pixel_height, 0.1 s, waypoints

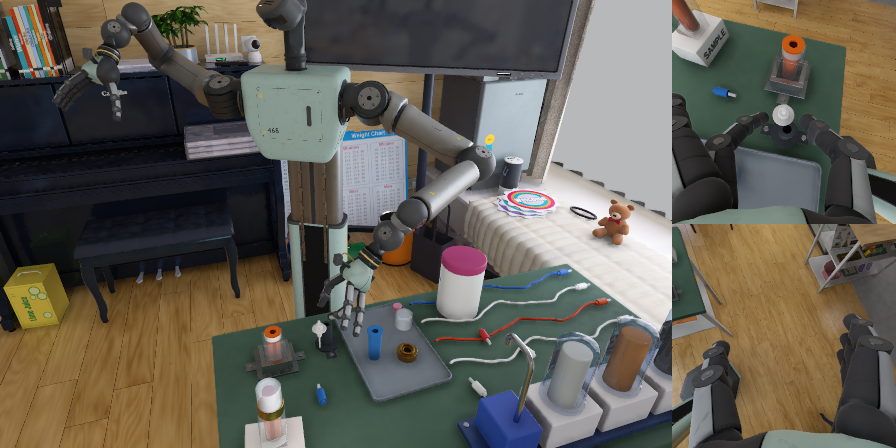R -672 294 1190, -21 73 -65, -97 -24 4, 126, tips 0 -75 145, 23 74 147, 0 74 147, -23 74 147. L -29 711 852, -65 69 -32, -45 0 90, 36, tips 0 28 145, 23 -102 129, 0 -26 146, -23 -102 129. Base. Camera 838, -1 48 87, 100 1 0

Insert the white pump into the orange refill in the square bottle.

R088108544500500500500 L326308124500500500499t500500500i500500500m500500500r500500500 B500500500
